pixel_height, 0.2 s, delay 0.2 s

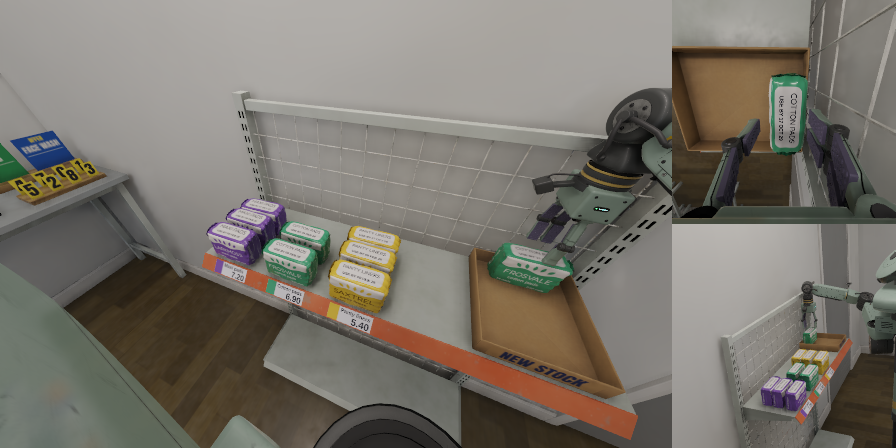R 433 331 322, 0 100 0, 38 0 92, 61. Base. Camera 457, 0 65 76, 100 0 0

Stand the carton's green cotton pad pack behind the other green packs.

R543246118507501497500
